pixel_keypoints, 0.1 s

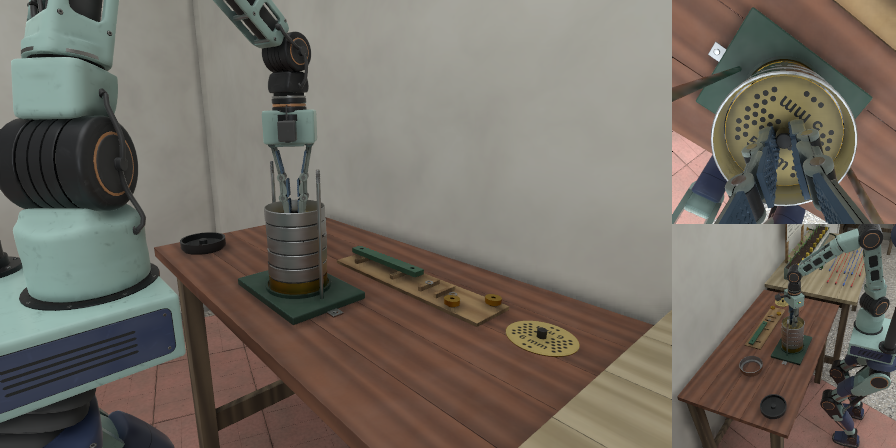R -82 -36 825, 2 96 28, 100 -1 -5, 13. Base. Camera 373, -2 -96 -27

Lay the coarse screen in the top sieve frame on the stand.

R455380500442472501474471499 B500500500
